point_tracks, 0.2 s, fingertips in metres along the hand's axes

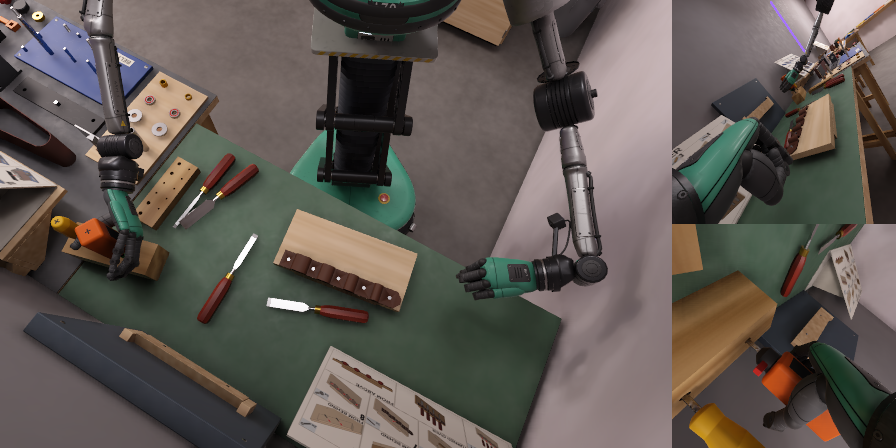R -461 68 766, -61 78 -15, 78 62 7, 78, tips 15 0 124, 21 93 126, 4 93 126, -13 94 122, -27 93 108. L 263 110 824, -53 29 80, 85 16 51, 0, tips 21 -44 81, 18 -48 124, 6 -44 74, -10 -40 66, -22 -39 60. Base. Camera 1732, 4 -33 -94
0: (139.4, 210.0, 0.785)
1: (76.1, 242.3, 0.763)
2: (117.7, 273.6, 0.770)
3 thumb: (0.015, 0.000, 0.124)
4 index: (0.021, 0.093, 0.126)
5 middle: (0.004, 0.093, 0.126)
6 ring: (-0.013, 0.094, 0.122)
7 little: (-0.027, 0.093, 0.108)
10: (512.6, 264.1, 0.728)
11: (464.6, 276.2, 0.829)
12: (458.0, 275.3, 0.819)
13 thumb: (0.021, -0.044, 0.081)
14 index: (0.018, -0.048, 0.124)
15 middle: (0.006, -0.044, 0.074)
16 ring: (-0.010, -0.040, 0.066)
17 little: (-0.022, -0.039, 0.060)
base: (0.000, 0.000, 0.000)

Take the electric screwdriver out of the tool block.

0: (138.3, 210.8, 0.784)
1: (74.8, 243.0, 0.762)
2: (116.5, 274.4, 0.769)
3 thumb: (0.015, 0.000, 0.125)
5 middle: (0.004, 0.094, 0.126)
7 little: (-0.028, 0.095, 0.108)
10: (512.6, 264.2, 0.728)
11: (464.6, 276.3, 0.829)
12: (458.0, 275.4, 0.819)
14 index: (0.017, -0.048, 0.124)
16 ring: (-0.009, -0.040, 0.066)
